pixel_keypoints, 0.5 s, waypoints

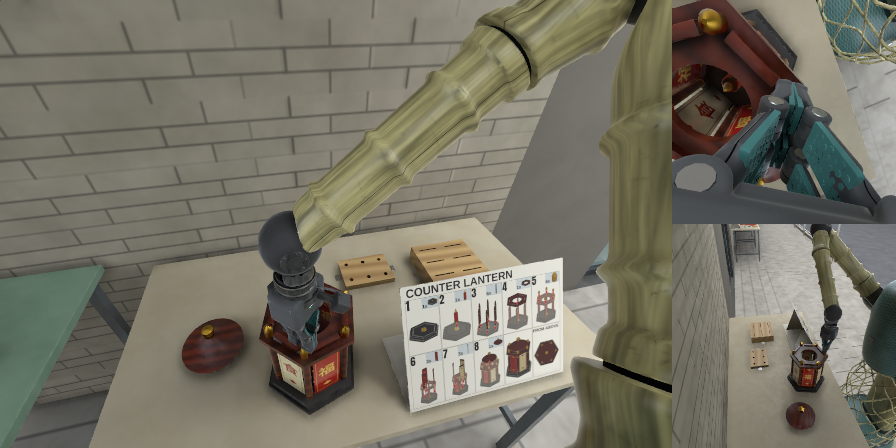R -61 209 539, 0 80 61, -50 52 -69, 0. Base. Head -15 37. Camera 763, 0 -79 -61

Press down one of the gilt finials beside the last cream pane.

R462621529470674525464687525 B500500500
